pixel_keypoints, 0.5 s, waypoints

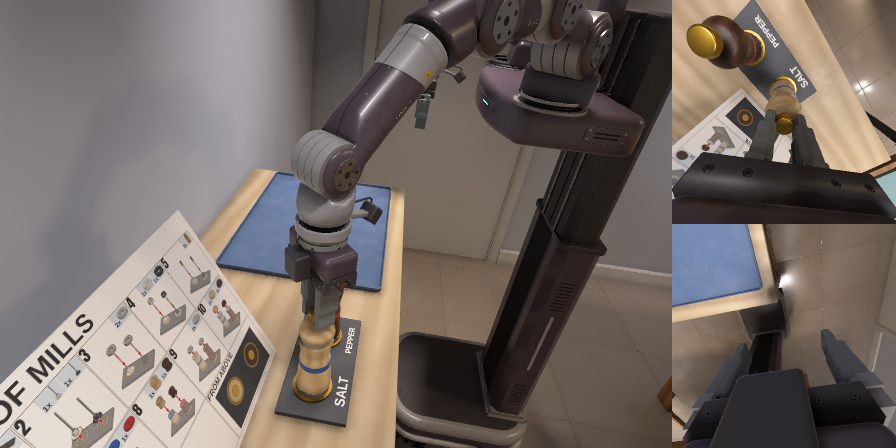R 247 -309 1239, -8 85 52, 16 -50 85, 94. L -25 123 592, -7 85 52, 53 47 -70, 24. Base. Camera 1431, 8 -85 -52

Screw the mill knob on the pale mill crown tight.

R590279500583351500582334500 L487528506479639518485625493 B500500500
